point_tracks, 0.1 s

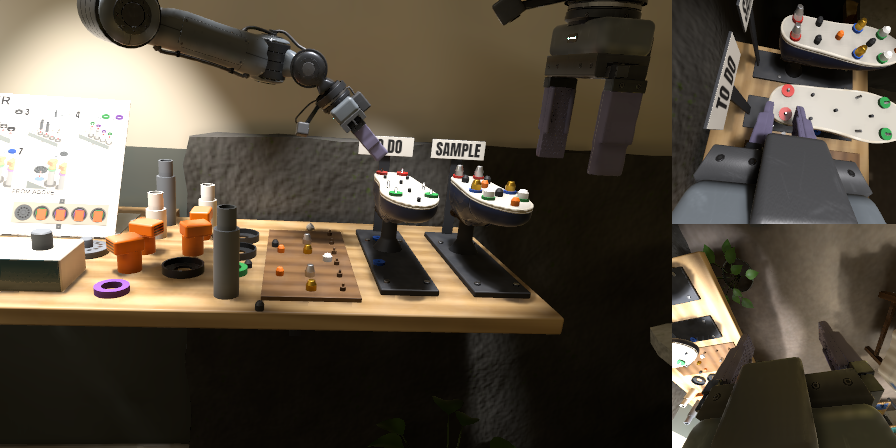R 241 -71 521, -6 96 27, 8 28 -96, 94. L 83 -146 1044, 64 72 26, 8 28 -96, 29. Base. Camera 345, 6 -96 -27
0: (599.5, 24.9, 0.489)
1: (548.3, 144.8, 0.576)
2: (608.5, 161.9, 0.467)
10: (338.0, 103.3, 1.013)
11: (378.2, 151.8, 1.020)
12: (374.5, 148.2, 1.068)
base: (0.000, 0.000, 0.000)

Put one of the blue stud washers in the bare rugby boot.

0: (599.1, 25.1, 0.489)
1: (548.0, 144.8, 0.576)
2: (608.1, 162.0, 0.467)
10: (326.1, 105.0, 1.031)
11: (365.9, 152.5, 1.035)
12: (363.7, 149.1, 1.082)
